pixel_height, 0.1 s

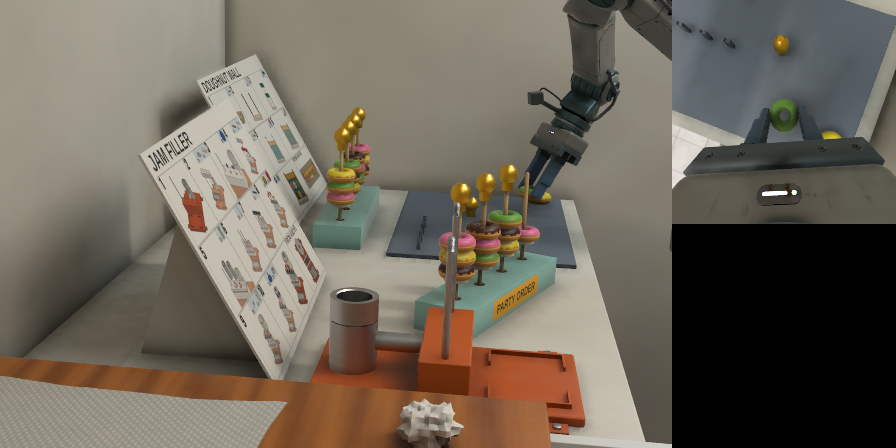R 371 430 1819, -48 87 -13, -28 -1 96, 40. Base. Camera 485, 1 27 96, 100 -2 0

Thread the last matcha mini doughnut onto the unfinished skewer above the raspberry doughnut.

R527175088500502500499 B500500500
